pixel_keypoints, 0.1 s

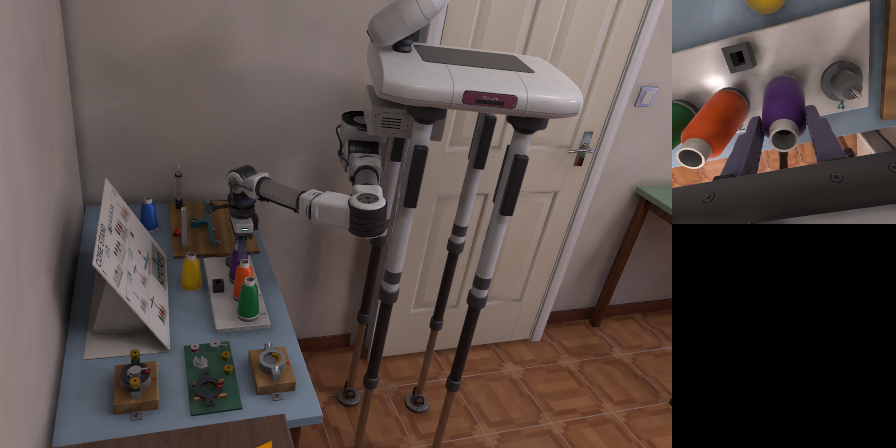R -267 78 1624, -11 87 49, -28 -50 82, 43. Base. Camera 998, 11 -87 -49

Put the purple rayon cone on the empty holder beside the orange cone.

R405484500406554493401527506 B500500500
